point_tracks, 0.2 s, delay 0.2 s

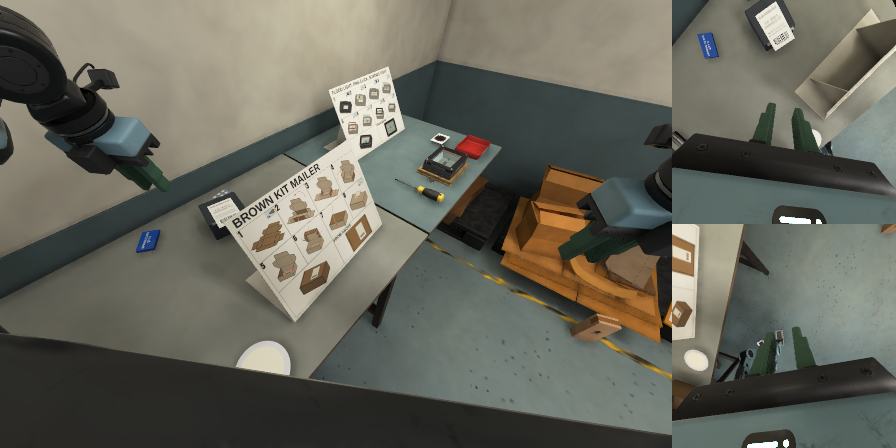R 346 39 350, 1 54 84, 99 10 -8, 24. L -318 -72 434, 3 47 88, 99 10 -9, 24. Base. Head 8 47. Camera 1419, 0 -68 -73
0: (679.9, 197.0, 0.249)
1: (564.8, 248.9, 0.352)
2: (598.2, 252.3, 0.348)
10: (89.8, 125.8, 0.327)
11: (163.9, 182.8, 0.432)
12: (140.5, 180.7, 0.435)
base: (0.000, 0.000, 0.000)
head: (0.133, 0.817)

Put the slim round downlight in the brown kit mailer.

0: (680.8, 197.5, 0.248)
1: (565.2, 249.2, 0.351)
2: (598.7, 252.7, 0.348)
10: (89.5, 125.8, 0.327)
11: (163.8, 182.9, 0.431)
12: (140.3, 180.8, 0.435)
base: (-0.037, -0.004, 0.229)
